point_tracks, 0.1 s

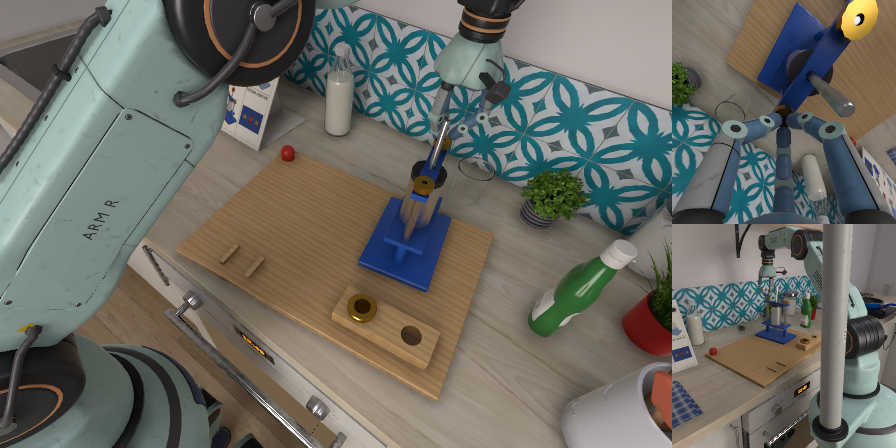R 184 -157 583, -5 64 76, -93 -32 20, 7, tips 0 -12 147, 10 6 147, -10 6 147. Base. Camera 590, 5 -64 -77
0: (471.2, 55.2, 0.491)
1: (454.3, 130.4, 0.580)
2: (437.8, 126.1, 0.585)
3: (0.000, -0.012, 0.147)
4: (0.010, 0.006, 0.147)
5: (-0.010, 0.006, 0.147)
base: (0.000, 0.000, 0.000)

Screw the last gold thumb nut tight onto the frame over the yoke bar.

0: (470.8, 55.9, 0.492)
1: (453.7, 128.6, 0.585)
2: (438.0, 128.9, 0.582)
5: (-0.010, 0.005, 0.147)
